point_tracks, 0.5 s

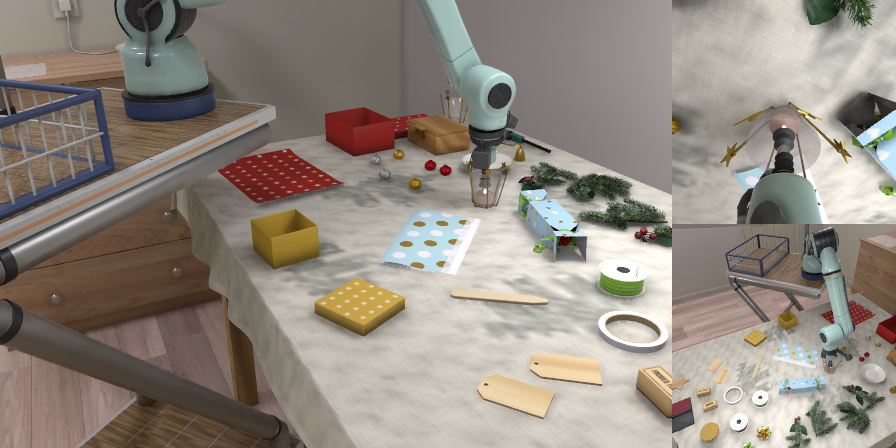R 300 -78 1329, 8 86 50, 88 17 -44, 0. Camera 1290, -4 -91 -42
0: (485.9, 128.5, 1.270)
1: (479.1, 183.5, 1.333)
2: (488.9, 184.8, 1.325)

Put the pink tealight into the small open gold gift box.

0: (485.1, 139.0, 1.278)
1: (478.6, 193.2, 1.342)
2: (488.3, 194.6, 1.333)
